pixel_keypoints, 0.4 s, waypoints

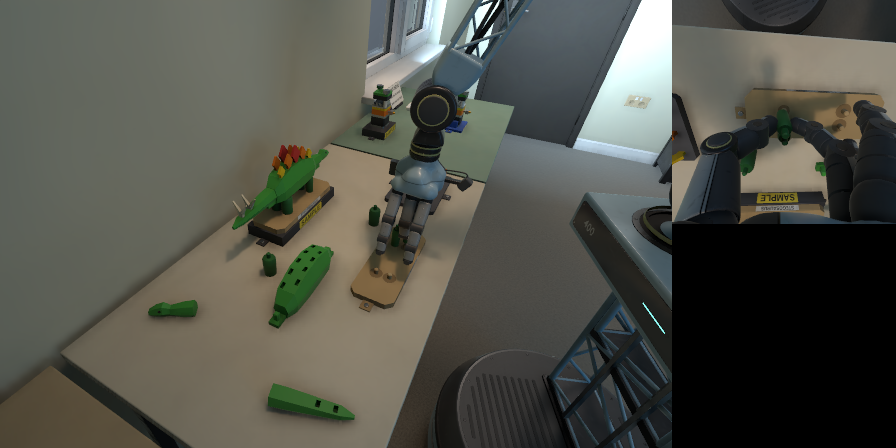R 167 8 806, -5 82 57, -46 49 -74, 12, tips 0 -19 174, 30 98 175, 0 17 177, -30 98 175. Base. Camera 569, 2 -79 -61

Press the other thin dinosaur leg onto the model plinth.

R580437506572505497570510508t500537479i500497501m500444458r500497501
